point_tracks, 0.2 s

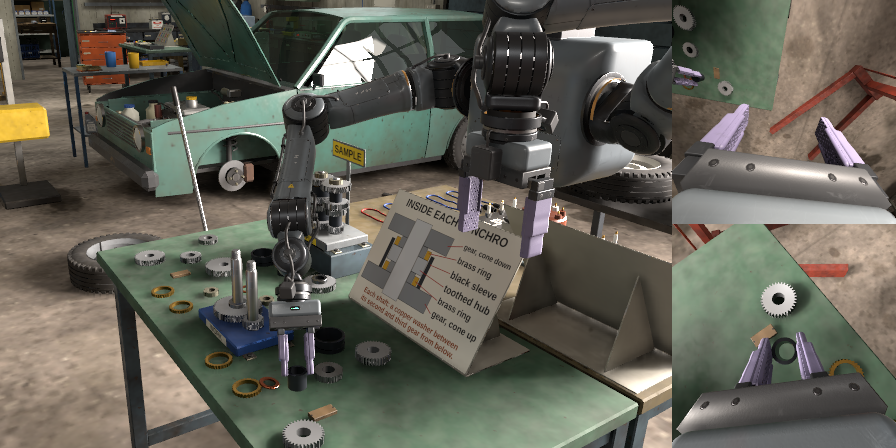R -71 265 1189, 7 96 -27, -99 3 -13, 35. L 204 12 816, -1 94 34, 56 29 -78, 94. Base. Camera 732, 1 -94 -34
0: (293.2, 302.7, 1.221)
1: (311.3, 367.0, 1.193)
2: (281.3, 368.8, 1.185)
10: (507.4, 138.2, 0.776)
11: (533.5, 246.7, 0.772)
12: (465.1, 219.3, 0.861)
base: (0.000, 0.000, 0.000)

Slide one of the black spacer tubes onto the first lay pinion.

0: (293.6, 287.1, 1.234)
1: (296.5, 351.4, 1.201)
2: (285.7, 351.2, 1.201)
10: (507.2, 138.2, 0.776)
11: (533.3, 246.7, 0.772)
12: (464.9, 219.3, 0.861)
